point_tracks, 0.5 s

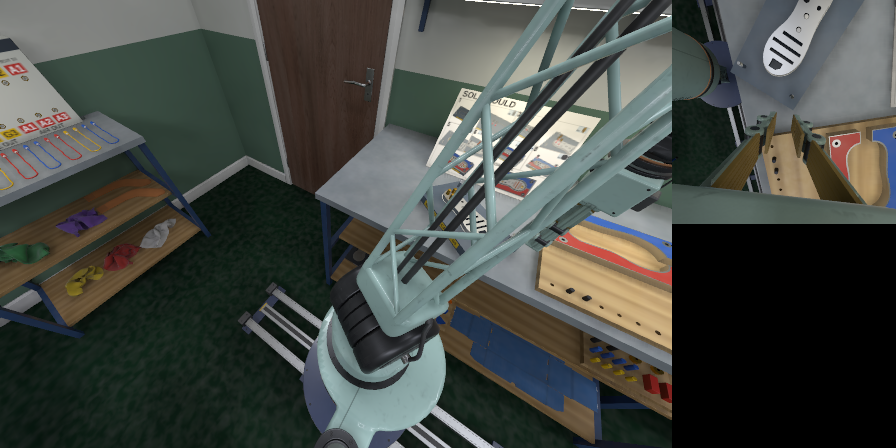R 544 38 593, -2 62 79, 78 -48 39, 31. Base. Camera 595, 0 -63 -77
0: (580.3, 206.7, 0.499)
1: (536.4, 242.2, 0.583)
2: (544.5, 232.3, 0.603)
base: (0.000, 0.000, 0.000)

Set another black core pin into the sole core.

0: (642.8, 240.3, 0.445)
1: (588.5, 276.6, 0.525)
2: (590.5, 261.9, 0.550)
